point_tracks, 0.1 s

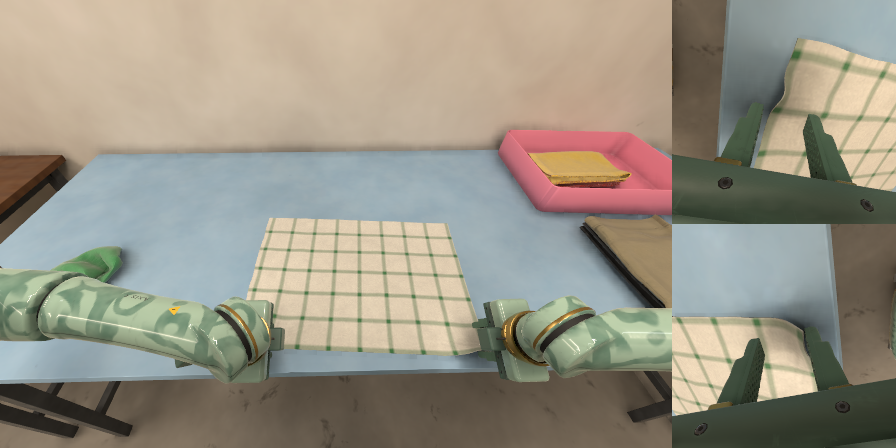R 271 212 513, 1 40 92, 3 92 -40, 39. L -128 215 515, -2 40 92, -2 -92 40, 39. Base. Head 0 45. Camera 545, 0 -71 -71
0: (522.1, 337.0, 0.403)
1: (478.6, 321.5, 0.525)
2: (486.3, 356.3, 0.502)
10: (248.5, 338.2, 0.405)
11: (266.7, 322.6, 0.526)
12: (264.1, 357.1, 0.503)
base: (0.000, 0.000, 0.000)
head: (-0.002, 0.785)

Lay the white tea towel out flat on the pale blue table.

0: (521.4, 330.8, 0.405)
1: (477.9, 319.8, 0.527)
2: (489.1, 362.5, 0.492)
10: (249.1, 332.2, 0.406)
11: (267.2, 321.0, 0.529)
12: (263.1, 363.3, 0.494)
